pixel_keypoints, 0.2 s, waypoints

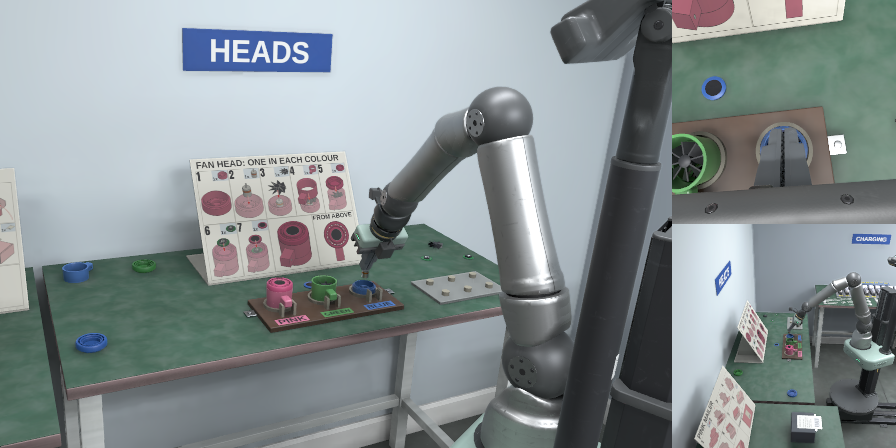R 69 91 1499, -27 64 72, 90 -8 42, 1. Base. Camera 644, 6 -94 -32

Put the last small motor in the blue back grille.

R545514499526564499531564498 B500500500
